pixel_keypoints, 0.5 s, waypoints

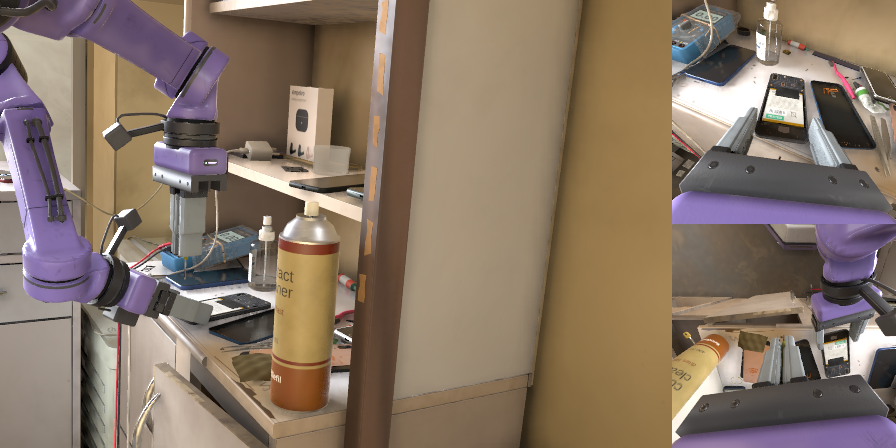R -184 25 890, -7 98 19, -65 -19 73, 7. L -217 118 1042, 60 32 73, 72 19 -67, 72. Camera 350, 7 -98 -19

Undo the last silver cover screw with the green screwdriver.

R359383466352536469362531467 L281590500367633501333609499
